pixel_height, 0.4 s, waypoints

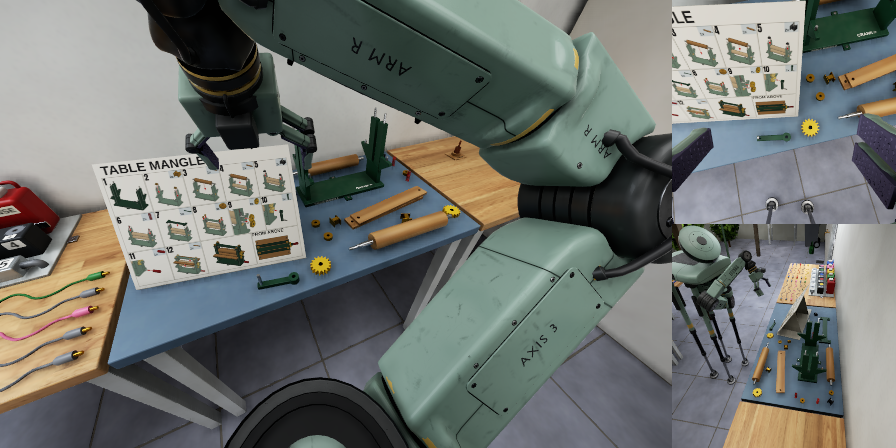R -112 170 323, -9 85 52, 98 0 18, 120. Base. Camera 516, 0 68 73, 100 0 0

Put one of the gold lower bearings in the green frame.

R261160345500500500500 B534463520
